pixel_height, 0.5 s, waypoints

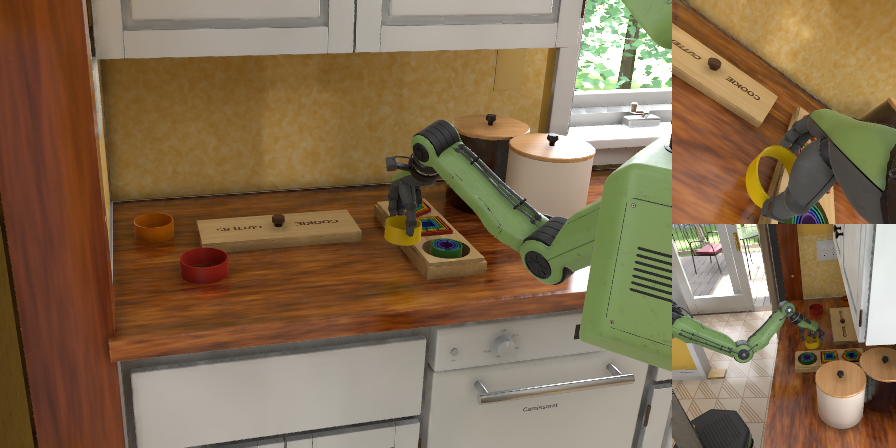R 151 619 1473, 0 100 0, -22 0 98, 67, tips 15 6 124, 24 88 125, 6 88 125, -10 42 56. Base. Camera 710, 1 39 92, 100 -2 0

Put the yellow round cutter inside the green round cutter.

R444221091500535500485t501513500i500494500m500493500r500500500 B500500500
